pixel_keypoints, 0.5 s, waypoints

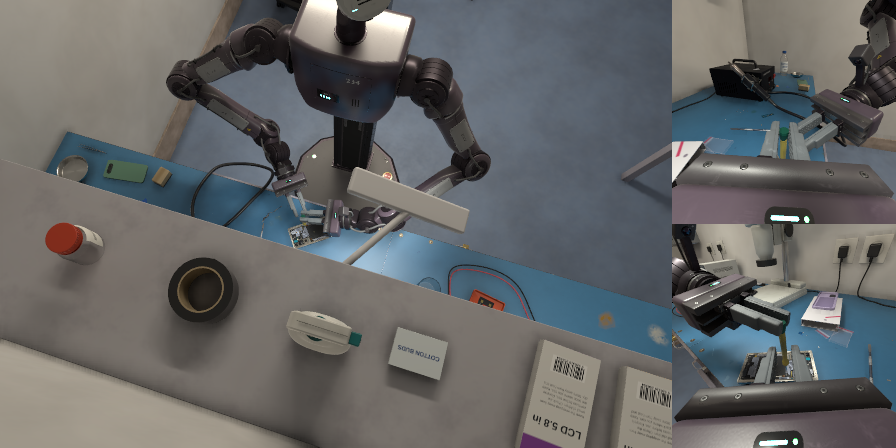R -118 -39 1432, 36 93 6, -93 36 -11, 20. L -101 -24 1390, -98 -6 21, 13 -94 33, 13. Base. Camera 1459, 0 -28 -96

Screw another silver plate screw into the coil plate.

L504490498468482496467492499
